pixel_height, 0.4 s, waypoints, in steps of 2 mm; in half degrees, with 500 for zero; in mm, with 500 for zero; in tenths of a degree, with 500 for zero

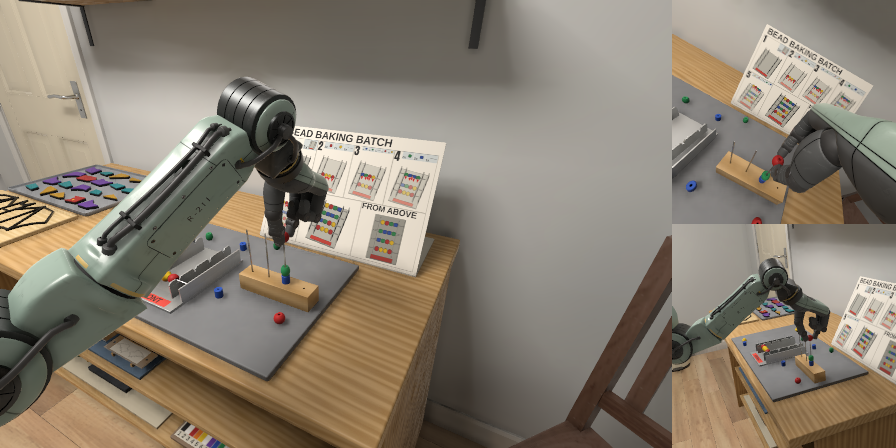R -86 292 552, -16 98 8, 46 0 89, 6, tips 20 37 148, 22 70 151, 8 54 79, -13 50 70. Base. Camera 1208, 0 45 89, 100 -1 0

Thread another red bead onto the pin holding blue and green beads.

R286238450500500500494t500502500i500497499m500499501r500500501 B500500500
